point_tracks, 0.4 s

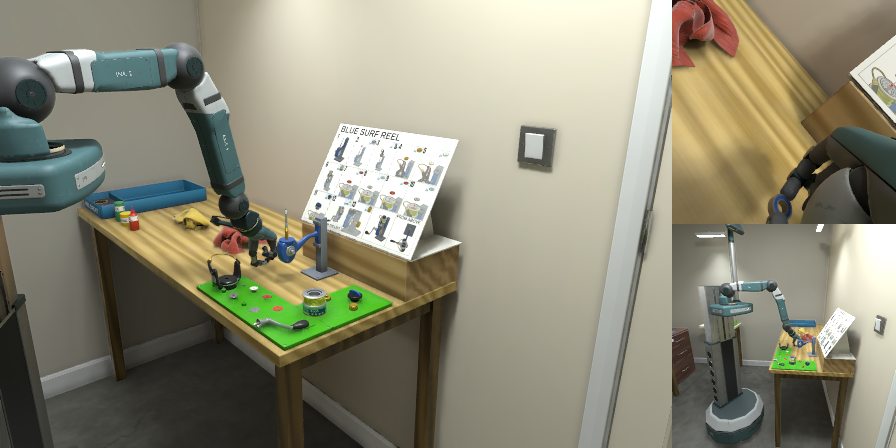R -201 117 1487, 0 95 30, 59 -24 77, 6, tips 18 32 106, 18 61 108, 7 44 65. Base. Camera 1391, 0 -95 -30
0: (261.7, 223.8, 1.451)
1: (260.3, 265.8, 1.477)
2: (266.7, 263.0, 1.497)
3: (0.018, 0.032, 0.106)
4: (0.018, 0.061, 0.108)
5: (0.007, 0.044, 0.065)
base: (0.000, 0.000, 0.000)

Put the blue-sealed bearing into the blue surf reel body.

0: (266.9, 206.0, 1.424)
1: (266.0, 248.8, 1.452)
2: (271.8, 246.5, 1.469)
3: (0.018, 0.033, 0.105)
4: (0.019, 0.057, 0.106)
